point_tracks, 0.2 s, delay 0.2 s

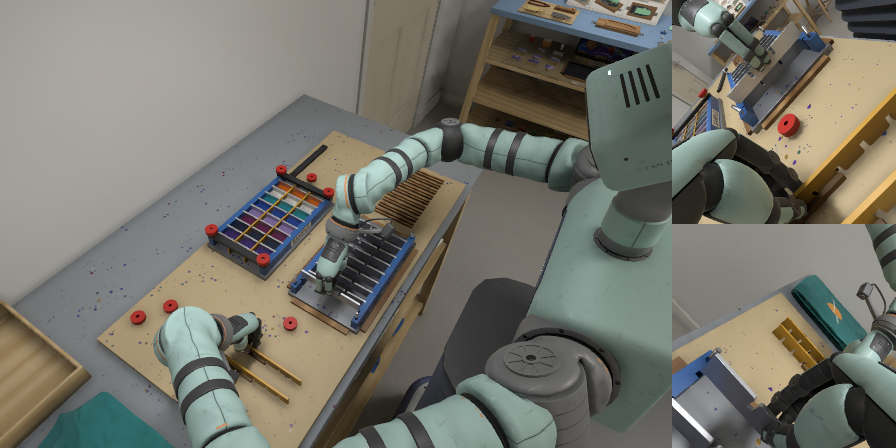R -12 127 844, -5 67 74, -53 61 -59, 0, tips 13 33 104, 20 46 105, 5 45 105. L -165 231 794, -5 67 74, -54 60 -59, 0, tips 12 -34 105, 21 -46 106, 5 -46 105. Base. Camera 784, 5 -68 -73
0: (331.6, 248.8, 0.756)
1: (331.7, 282.9, 0.850)
2: (326.3, 289.8, 0.838)
3: (0.013, 0.033, 0.104)
4: (0.020, 0.046, 0.105)
5: (0.005, 0.045, 0.105)
10: (240.5, 312.5, 0.705)
11: (244.3, 349.4, 0.788)
12: (251.3, 341.2, 0.799)
13: (0.012, -0.034, 0.105)
14: (0.021, -0.046, 0.106)
15: (0.005, -0.046, 0.105)
base: (0.000, 0.000, 0.000)

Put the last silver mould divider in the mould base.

0: (332.0, 247.7, 0.758)
1: (331.4, 282.9, 0.850)
2: (326.0, 289.9, 0.838)
3: (0.013, 0.043, 0.100)
4: (0.019, 0.042, 0.103)
5: (0.005, 0.040, 0.102)
10: (240.5, 312.5, 0.705)
11: (244.3, 349.5, 0.788)
12: (251.3, 341.3, 0.799)
13: (0.013, -0.050, 0.099)
14: (0.018, -0.036, 0.102)
15: (0.005, -0.041, 0.102)
